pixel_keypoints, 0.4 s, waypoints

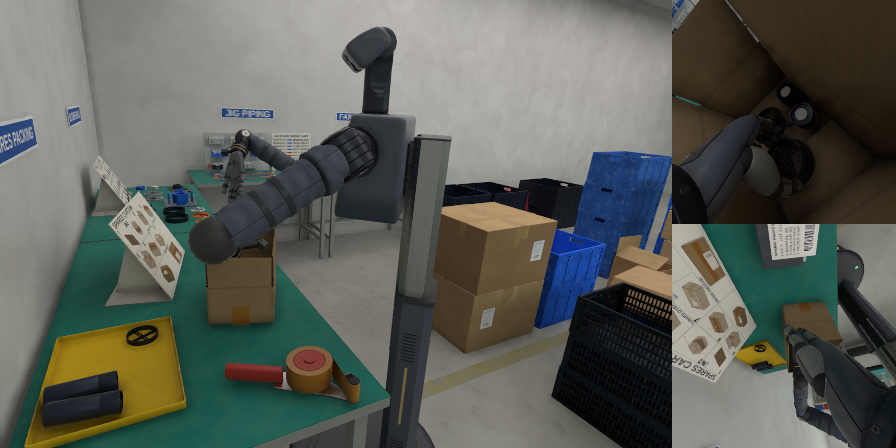R -423 -165 1337, -47 34 -81, 35 92 18, 30, tips 56 104 74, 27 144 97, 4 153 102, -18 145 98, -40 121 88. L -295 215 1160, -3 99 10, -1 9 -100, 67, tips 14 -7 124, 22 -86 126, 4 -91 125, -13 -89 122, -28 -86 109. Base. Camera 625, 5 -95 -30

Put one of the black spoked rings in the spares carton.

R403418500378421501382437499t500500500i501499501m500499501r500500500l499503496 L404545500400609496407596504t500504500i500497500m500497500r500497500l500499500 B500500500
